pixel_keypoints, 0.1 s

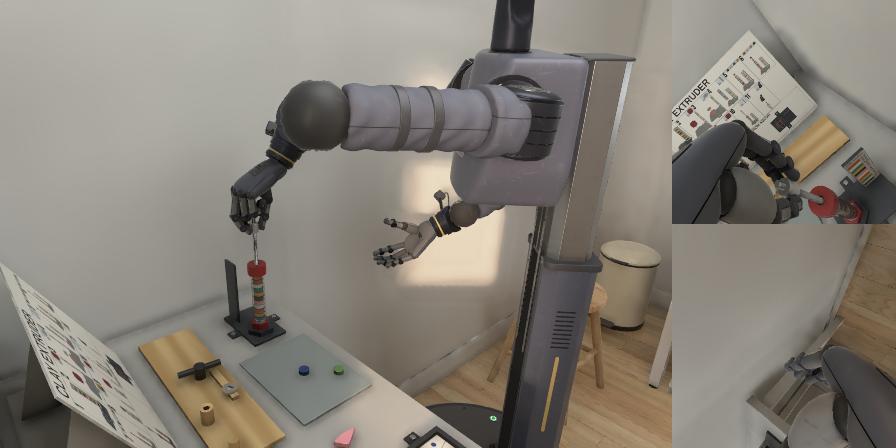R 124 39 1337, -97 -2 -25, -18 78 60, 96, tips 15 -12 123, 21 106 124, 4 106 125, -13 107 122, -28 104 102. L -165 2 1008, 0 92 38, 86 -19 47, 12, tips 15 -32 125, 24 -57 126, 6 -59 126, -10 -41 66, -21 -40 59. Base. Camera 638, 0 -93 -38

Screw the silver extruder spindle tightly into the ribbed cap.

R587521500t500500500 L413413500421499497413501503t502483494i498505497m500506497r500500497l500500498 B500500500
